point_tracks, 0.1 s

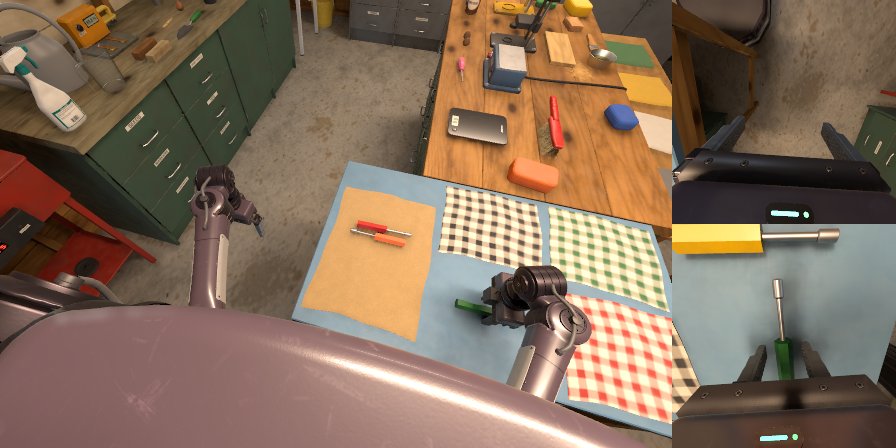R 387 221 700, 0 52 86, -26 83 -50, 49. L -270 11 792, 0 52 86, -96 -23 14, 110. Base. Camera 1611, 0 -52 -86
0: (511.8, 295.6, 0.597)
1: (485.8, 296.3, 0.717)
2: (486.1, 322.6, 0.683)
10: (227.9, 202.5, 0.689)
11: (221.5, 221.5, 0.801)
12: (262.6, 231.9, 0.783)
base: (0.000, 0.000, 0.000)

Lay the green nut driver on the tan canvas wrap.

0: (511.9, 295.6, 0.597)
1: (485.9, 302.9, 0.708)
2: (486.0, 315.4, 0.692)
